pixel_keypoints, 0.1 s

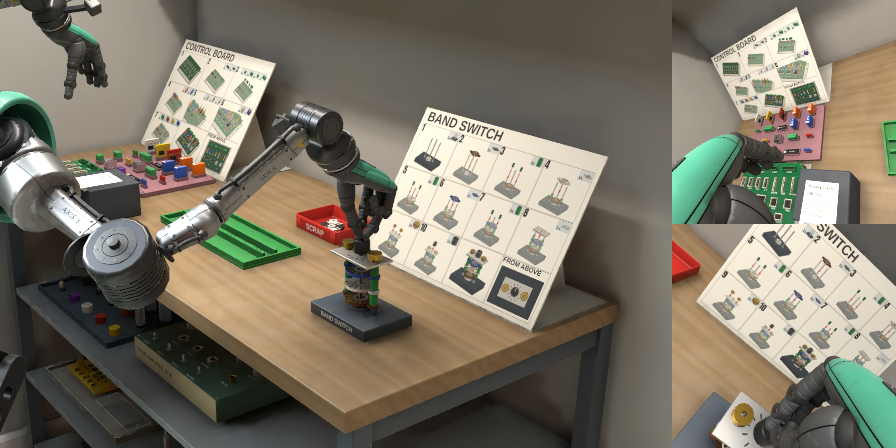R 39 11 1510, 0 94 35, 75 -23 62, 0, tips 14 43 124, 23 49 125, 5 48 124, -10 40 61, -21 39 55. L -485 -265 1867, -1 94 34, -32 32 -89, 96, tips 15 12 123, 21 -106 124, 4 -106 125, -13 -107 122, -28 -104 102. Base. Camera 1525, 1 -94 -34

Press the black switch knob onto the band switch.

R527411503520523503529519503t503518492i498493497m500494497r500500498l500500499 L247202500236304500268287500 B500500500
